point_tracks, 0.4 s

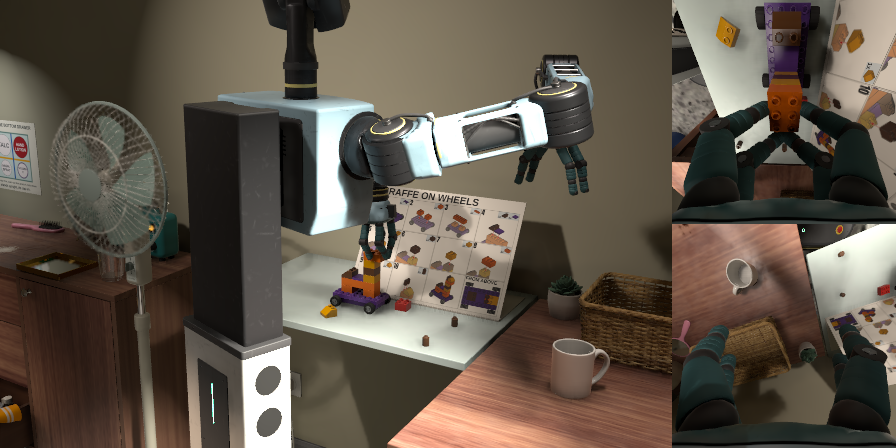R 436 -85 1598, 0 97 26, -64 -20 75, 112, tips 19 -66 131, 19 66 131, -19 66 131, -19 -66 131. L 109 72 1939, 7 98 18, 53 -19 82, 24, tips 19 21 129, 19 -20 130, -19 -5 130, -19 5 130. Base. Camera 721, 0 -97 -26
0: (554.4, 122.0, 1.567)
1: (578.1, 186.5, 1.549)
2: (523.6, 175.9, 1.647)
3: (0.019, -0.066, 0.131)
4: (0.019, 0.066, 0.131)
5: (-0.019, 0.066, 0.131)
6: (-0.019, -0.066, 0.131)
10: (376.3, 204.3, 1.918)
11: (383.6, 250.3, 1.958)
12: (374.8, 254.3, 1.921)
13: (0.019, 0.021, 0.129)
14: (0.019, -0.020, 0.130)
15: (-0.019, -0.005, 0.130)
16: (-0.019, 0.005, 0.130)
base: (0.000, 0.000, 0.000)

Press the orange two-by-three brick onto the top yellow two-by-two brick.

0: (554.3, 121.9, 1.569)
1: (578.0, 186.3, 1.551)
2: (523.6, 175.9, 1.649)
10: (375.8, 204.0, 1.920)
11: (381.9, 250.7, 1.953)
12: (376.0, 253.3, 1.928)
13: (0.018, -0.003, 0.119)
14: (0.019, 0.018, 0.108)
15: (-0.019, 0.030, 0.103)
16: (-0.019, -0.030, 0.103)
